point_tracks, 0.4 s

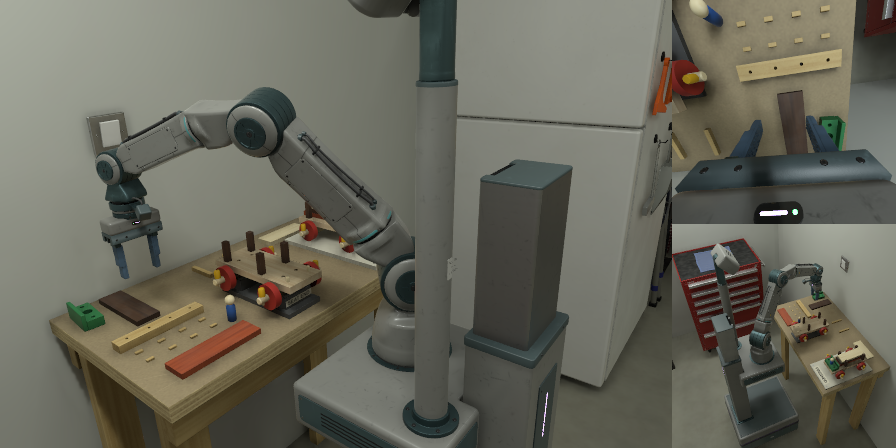R -422 92 1118, 6 94 35, -69 29 -67, 61. Base. Camera 575, -5 -94 -35
0: (128.5, 213.3, 1.077)
1: (156.7, 259.4, 1.145)
2: (121.3, 272.4, 1.091)
base: (0.000, 0.000, 0.000)

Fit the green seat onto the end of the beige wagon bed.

0: (85.8, 233.0, 1.083)
1: (116.0, 277.8, 1.151)
2: (78.4, 291.2, 1.098)
